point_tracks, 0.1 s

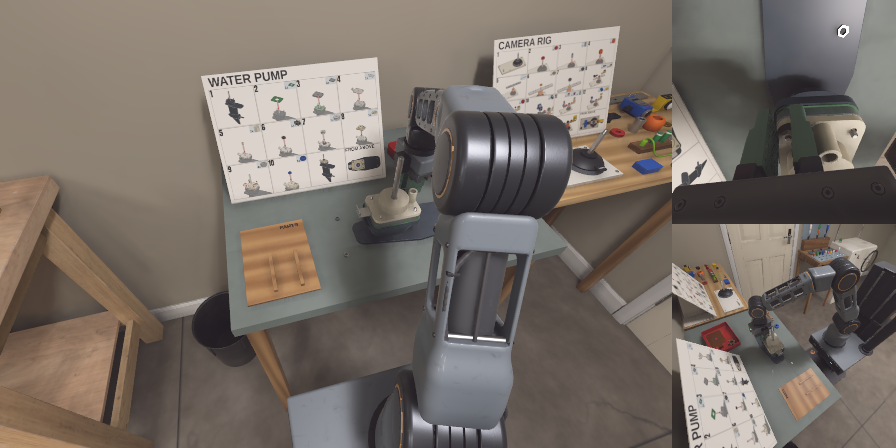R 170 -88 736, -2 68 73, 40 68 -62, 15. Base. Head -14 49. Camera 590, 0 -66 -75
0: (420.7, 138.9, 0.648)
1: (405.2, 180.0, 0.747)
2: (413.5, 189.3, 0.725)
base: (0.000, 0.000, 0.000)
head: (-0.249, 0.848)

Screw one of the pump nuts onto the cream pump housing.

0: (417.8, 137.7, 0.652)
1: (400.3, 180.3, 0.747)
2: (413.7, 186.6, 0.733)
